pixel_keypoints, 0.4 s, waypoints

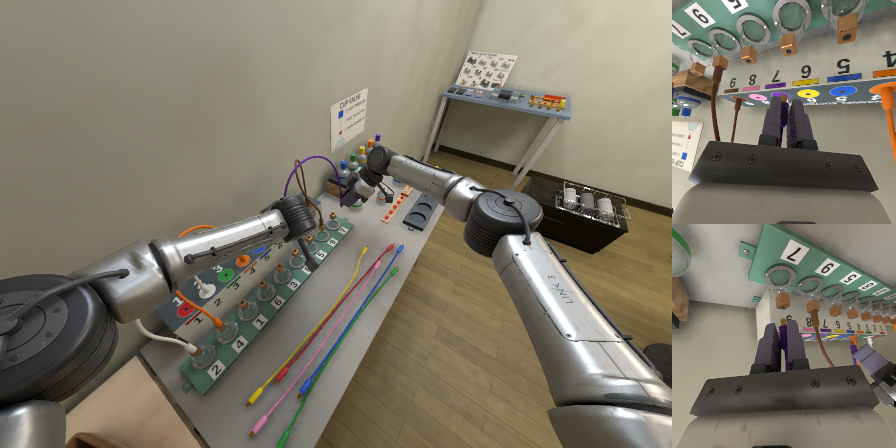R 35 -78 735, -58 57 58, 3 73 -68, 12. L -124 23 607, -23 19 95, -92 27 -28, 12. Base. Camera 612, 0 -69 -73

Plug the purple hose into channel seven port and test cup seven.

R525431512501464507502470518 L449476593445493578451490573 B500500500
